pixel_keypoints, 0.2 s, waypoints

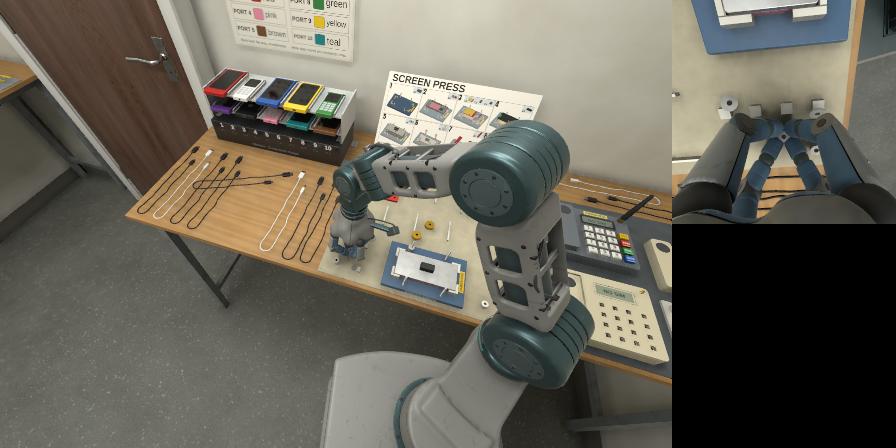R 40 66 789, 0 60 80, -93 29 -22, 10, tips 0 -14 157, 14 0 157, 0 15 157, -15 0 157. Base. Camera 691, 0 -60 -80

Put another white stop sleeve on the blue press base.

R517490479518530480512533483t500508496i489500494m500488494r511500494 B500500500
